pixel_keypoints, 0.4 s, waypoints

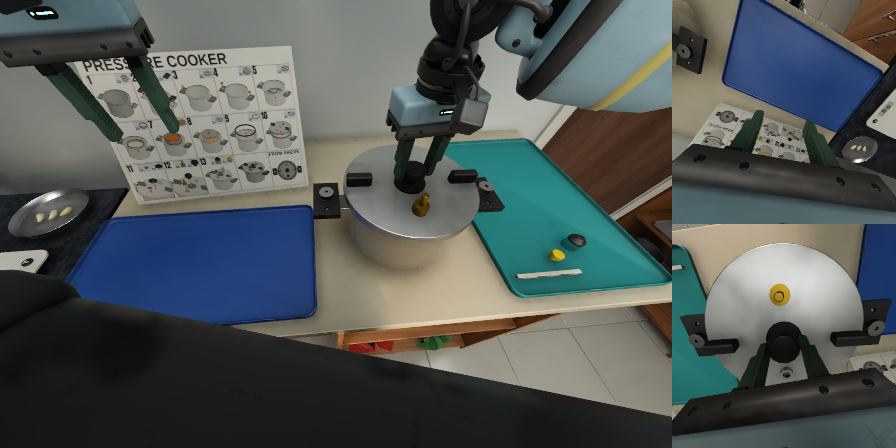R 129 -91 372, 0 59 81, -98 16 -12, 41. L -241 -123 279, 0 60 80, -96 23 -18, 56. Base. Camera 420, 0 -60 -80

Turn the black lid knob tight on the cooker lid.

R603301500590413500562420500 L204144500 B500500500
